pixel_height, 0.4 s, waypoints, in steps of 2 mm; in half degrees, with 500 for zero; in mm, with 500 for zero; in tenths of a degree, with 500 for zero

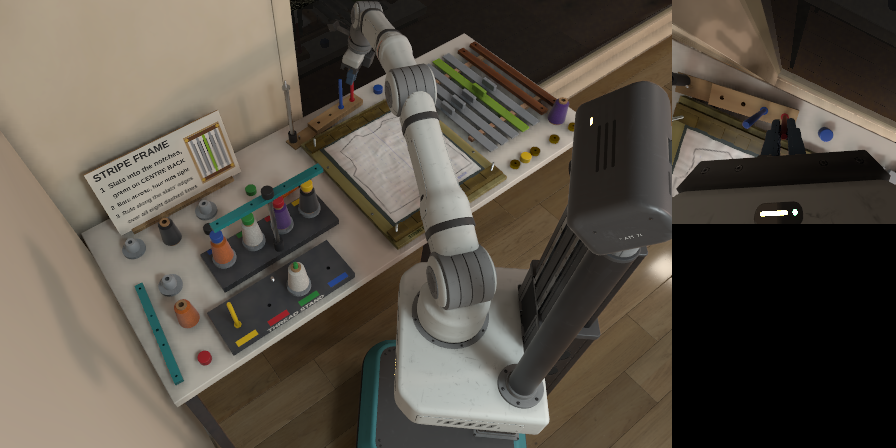R 6 1094 1285, -19 98 9, 42 0 91, 9. Base. Camera 1998, -3 82 57, 100 4 0

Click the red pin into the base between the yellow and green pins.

R351071465500500500491 B500500500
